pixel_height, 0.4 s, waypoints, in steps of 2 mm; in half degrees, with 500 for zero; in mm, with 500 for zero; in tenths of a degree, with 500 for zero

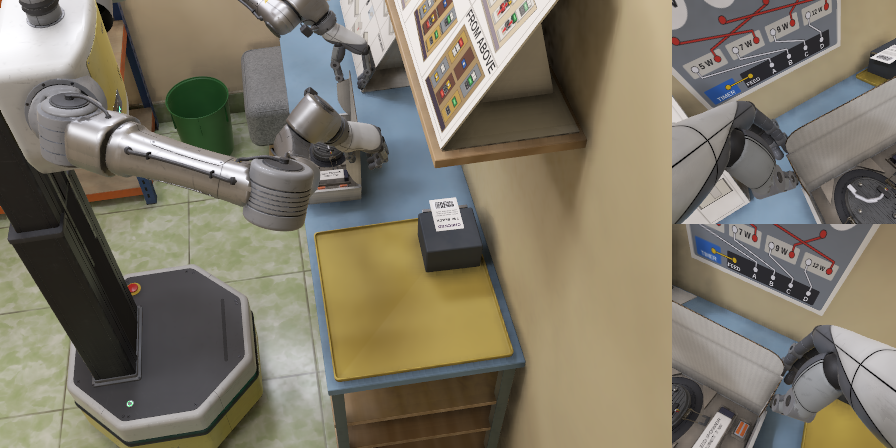R -17 1229 1211, -7 97 25, 99 4 13, 23, tips 15 30 134, 25 69 135, 6 69 136, -11 70 131. L -35 1228 1464, -4 97 -26, -100 -4 -1, 26, tips 15 -29 134, 25 -71 136, 6 -71 136, -11 -72 131. Base. Camera 2170, -5 77 64, 100 6 0

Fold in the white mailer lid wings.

R359150471500503501498t500502500i500498500m500500500r500498500 L351086471500497500498t500500500i500502500m500501500r500502500 B500500500
